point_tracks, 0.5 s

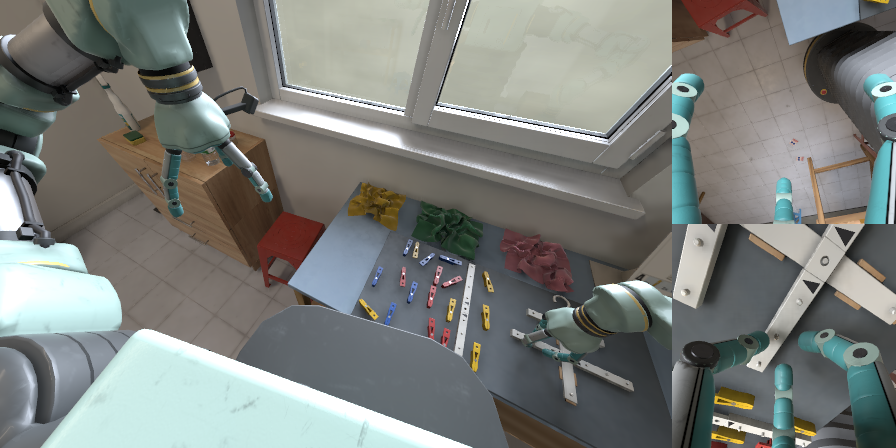R 519 304 574, -2 67 74, -47 65 -60, 31, tips 0 -24 147, 20 12 147, -20 11 147. L -199 -67 398, 0 65 76, 96 21 -18, 142, tips 0 82 147, 71 -41 147, -71 -41 147. Base. Camera 679, 0 -65 -76
0: (575.9, 326.4, 0.485)
1: (536.9, 332.4, 0.589)
2: (538.3, 351.6, 0.559)
3: (0.000, -0.024, 0.147)
4: (0.020, 0.012, 0.147)
5: (-0.020, 0.011, 0.147)
10: (189.4, 117.1, 0.306)
11: (264.2, 193.7, 0.383)
12: (184.8, 177.1, 0.413)
13: (0.000, 0.082, 0.147)
14: (0.071, -0.041, 0.147)
15: (-0.071, -0.041, 0.147)
base: (0.000, 0.000, 0.000)

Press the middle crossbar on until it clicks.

0: (623.7, 344.7, 0.461)
1: (574.4, 354.1, 0.557)
2: (580.4, 375.0, 0.522)
5: (-0.021, 0.012, 0.147)
10: (190.2, 117.0, 0.306)
11: (264.8, 193.7, 0.383)
12: (185.4, 177.1, 0.413)
